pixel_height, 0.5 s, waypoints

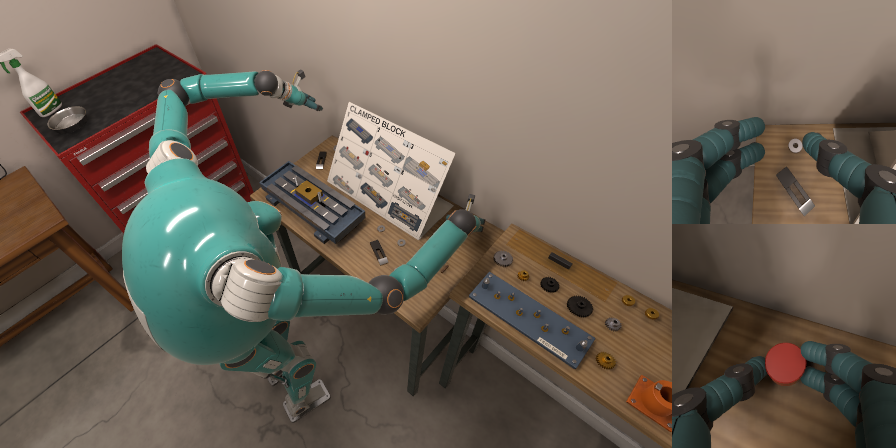R 301 1043 813, 27 75 60, 92 -1 -39, 25, tips 0 -21 145, 12 21 146, -12 21 146. L -170 840 1224, 52 72 46, 66 0 -75, 30, tips 0 24 145, 12 -23 146, -12 -23 146. Base. Camera 1066, -9 78 62, 99 11 0

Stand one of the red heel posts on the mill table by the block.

R463217054500496500485t500514495i500488496m500490497 L314104227500500500501t500500500i500500500m500500500 B500500500
